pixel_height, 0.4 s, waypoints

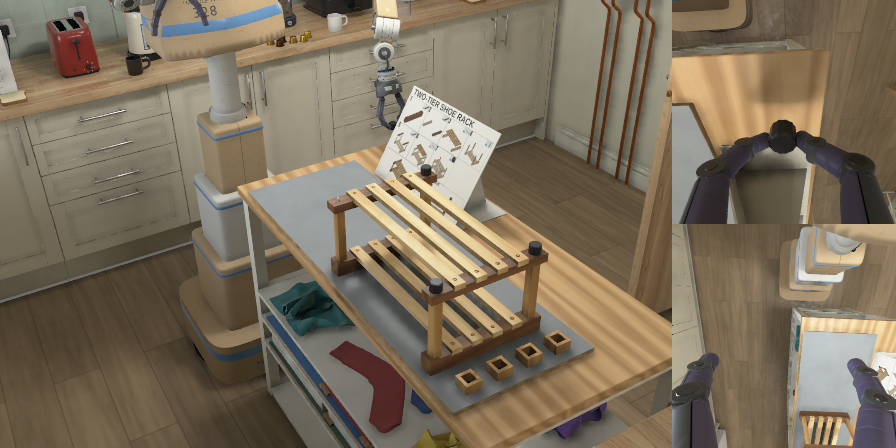R -466 635 2093, 0 100 0, 88 0 48, 126, tips 0 -74 146, 0 74 147. L 138 1059 2306, 11 97 -21, 88 0 47, 20, tips 0 18 145, 0 -19 146. Base. Camera 1161, -3 53 85, 100 5 0

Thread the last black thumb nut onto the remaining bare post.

R180025527500500500500i500500500 L393123101500500500485t500486494i500522491 B499482500
